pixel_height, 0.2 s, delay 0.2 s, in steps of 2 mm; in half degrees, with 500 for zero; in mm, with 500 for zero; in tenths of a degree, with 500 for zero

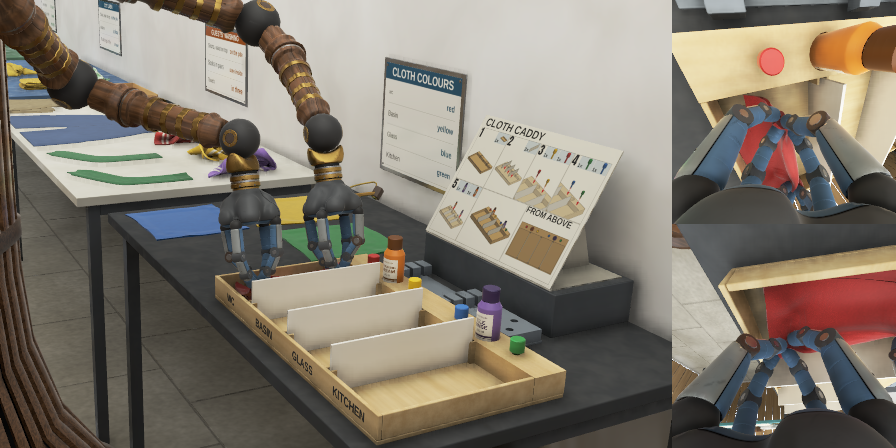R -137 633 1715, 15 95 -29, 90 -26 -36, 0, tips 0 -8 176, 21 0 179, -1 10 176, -21 -1 179. L 29 633 1807, 16 95 -28, 90 -25 -35, 0, tips 0 7 176, 21 0 180, 0 -13 178, -21 0 179. Base. Camera 1521, 1 29 96, 100 -3 0

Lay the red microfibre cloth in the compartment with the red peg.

R258281442498500499500t500515489i499500500m501475482r501500500 L341268442498500499500t500490494i499500500m500515491r502500499 B500500500
